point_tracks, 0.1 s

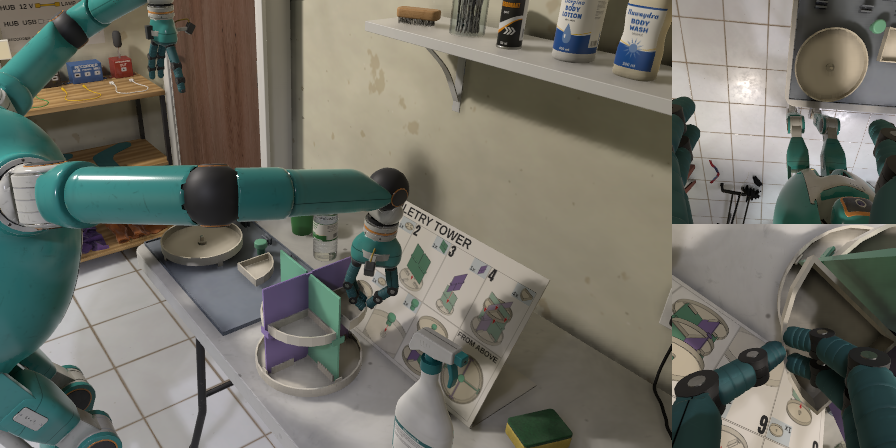R 58 144 1121, -12 87 48, -98 -20 10, 0, tips 0 -7 143, 12 7 145, -12 8 145. L -416 -358 1484, -3 88 48, 61 39 -68, 126, tips 0 75 145, 12 -74 147, -12 -74 147. Base. Camera 1571, 2 -88 -48
0: (376.3, 245.6, 1.063)
1: (371.4, 301.1, 1.120)
2: (361.0, 298.8, 1.122)
3: (0.000, -0.007, 0.143)
4: (0.012, 0.007, 0.145)
5: (-0.012, 0.008, 0.145)
10: (161.9, 28.4, 1.427)
11: (180.2, 85.4, 1.434)
12: (155.3, 71.9, 1.534)
13: (0.000, 0.075, 0.145)
14: (0.012, -0.074, 0.147)
15: (-0.012, -0.074, 0.147)
base: (0.000, 0.000, 0.000)

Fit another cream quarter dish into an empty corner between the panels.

0: (369.8, 247.6, 1.075)
1: (366.5, 303.2, 1.130)
2: (356.1, 301.1, 1.132)
3: (0.000, 0.016, 0.128)
4: (0.012, -0.014, 0.133)
5: (-0.012, -0.014, 0.133)
10: (161.9, 28.5, 1.427)
11: (180.2, 85.5, 1.434)
12: (155.3, 72.0, 1.534)
